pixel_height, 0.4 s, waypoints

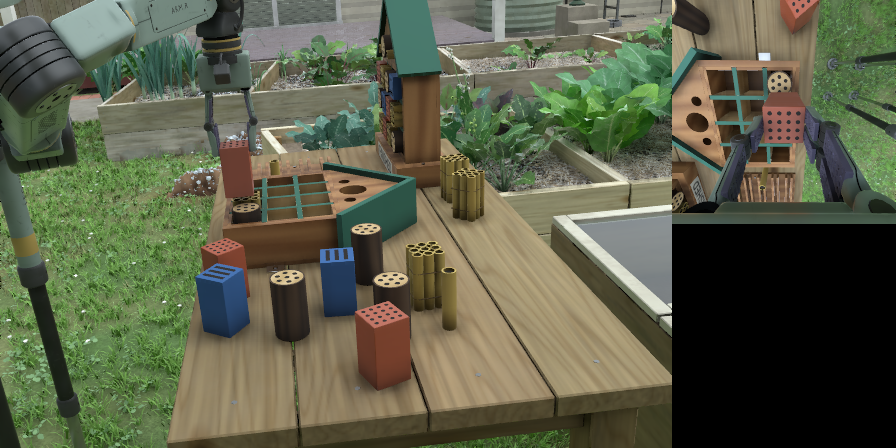R -195 302 1161, 0 100 -1, -100 0 -10, 48. Base. Camera 505, -3 37 93, 100 7 0

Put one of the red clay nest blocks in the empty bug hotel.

R241138186501500500490 B500500500
